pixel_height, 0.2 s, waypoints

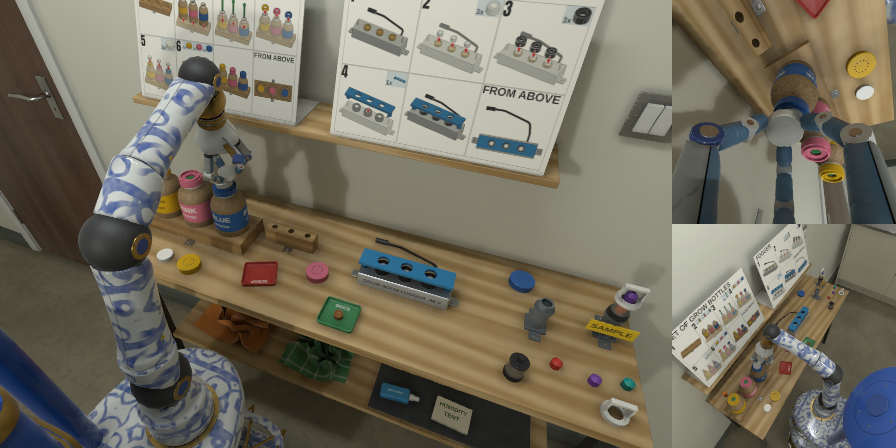R -257 514 777, -5 96 27, -99 -1 -15, 35, tips 0 -27 146, 24 14 146, -19 11 146. Base. Camera 747, 0 66 75, 100 0 0

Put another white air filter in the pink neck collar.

R207167238488501491486t500510496i488493495m512493494 B500500500
